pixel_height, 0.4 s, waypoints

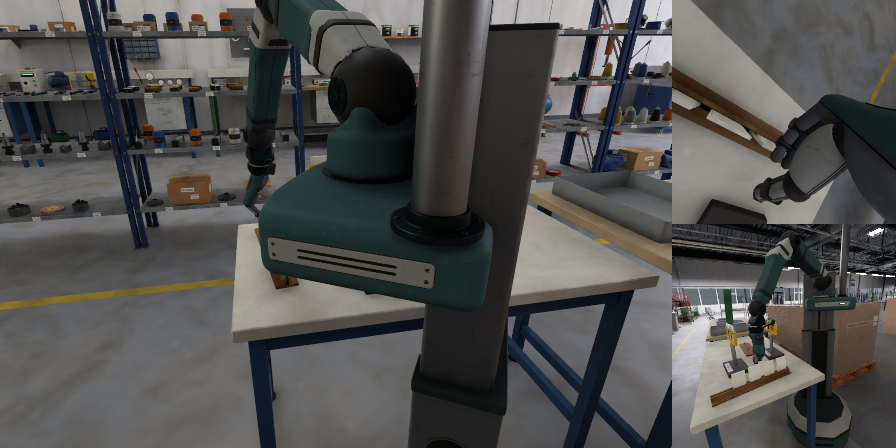R -181 424 1057, 53 82 21, -84 54 -1, 22, tips 14 4 125, 20 40 115, 5 42 112. Base. Camera 552, 0 39 92, 100 1 0

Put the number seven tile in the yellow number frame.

R265219112506478499501t500500501i500500500m500500501 B500500500
